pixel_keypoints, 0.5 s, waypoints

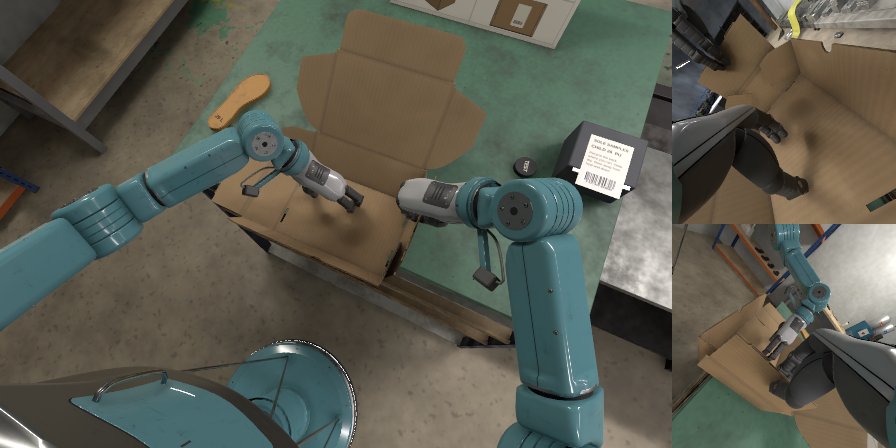R 132 -16 593, 8 18 98, -87 -46 15, 0, tips 16 33 122, 20 44 123, 5 47 123. L -8 -49 751, 13 25 96, -92 -32 21, 69, tips 14 -4 124, 21 -88 125, 4 -89 125. Base. Camera 707, -8 -33 -94

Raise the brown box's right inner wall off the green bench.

R575446515581486502571479507t503529488i497481489m500492496 L485435515477458512513476513t501498501i500500500m500500500 B500500500
